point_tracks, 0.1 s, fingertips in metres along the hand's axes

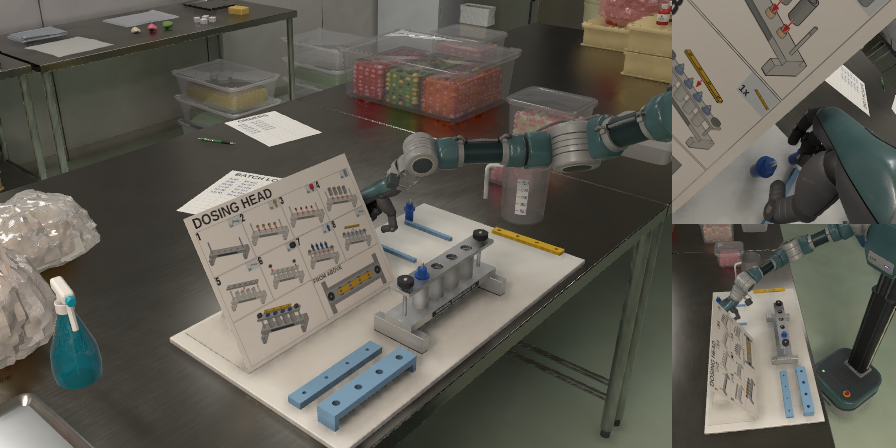R 82 15 1680, 2 90 44, -88 -19 43, 29, tips 16 17 107, 16 78 107, 7 43 75, -10 40 66, -22 39 60. Base. Camera 861, -1 -89 -45
0: (371.3, 180.6, 1.627)
1: (381.0, 231.9, 1.669)
2: (361.4, 227.7, 1.690)
3 thumb: (0.016, 0.017, 0.107)
4 index: (0.016, 0.078, 0.107)
5 middle: (0.007, 0.043, 0.075)
6 ring: (-0.010, 0.040, 0.066)
7 little: (-0.022, 0.039, 0.060)
base: (0.000, 0.000, 0.000)

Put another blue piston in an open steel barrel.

0: (370.5, 182.9, 1.630)
1: (380.1, 233.9, 1.673)
2: (360.6, 229.5, 1.694)
4 index: (0.016, 0.078, 0.108)
5 middle: (0.007, 0.043, 0.074)
7 little: (-0.021, 0.039, 0.060)
